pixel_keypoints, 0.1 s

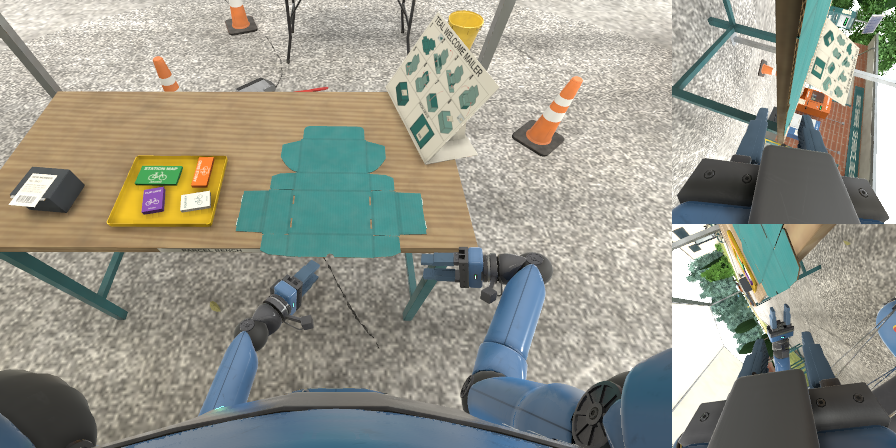R 223 104 801, -93 2 37, 27 72 64, 44. L -62 126 867, 56 -53 63, 10 -71 -69, 40. Base. Head 0 57. Camera 1609, 0 -54 -84

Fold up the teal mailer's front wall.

R643564499 L446612504475555502475576502 B500500500
